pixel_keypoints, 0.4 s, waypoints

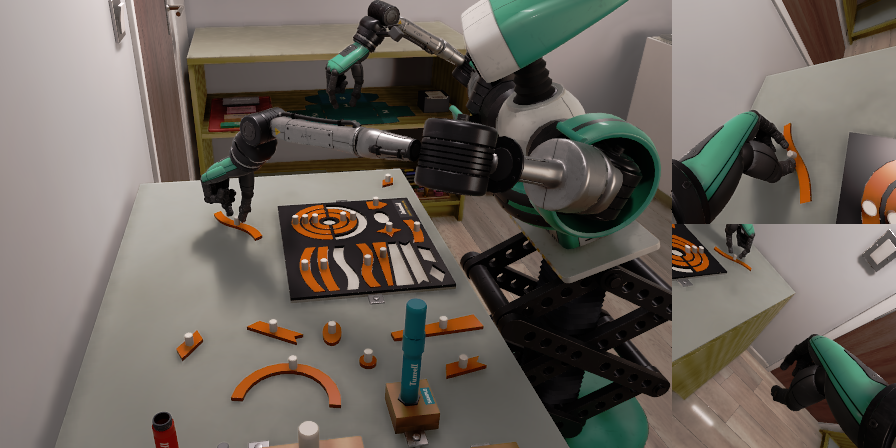R 20 -291 1430, 0 88 48, -92 19 -35, 15, tips 15 25 124, 15 68 125, 6 44 74, -9 40 65, -21 39 59. L -187 -22 1113, 0 88 48, 79 29 -53, 8, tips 15 -31 125, 15 -63 125, 7 -43 74, -10 -41 66, -22 -39 59. Base. Camera 550, 0 -88 -48

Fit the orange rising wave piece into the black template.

R508242500515316501499319499t500500500i500500500m500500500r500499500l500500500 L394398504404488505395484502t500492500i501509500m500500500r500500499l500500500 B500500500
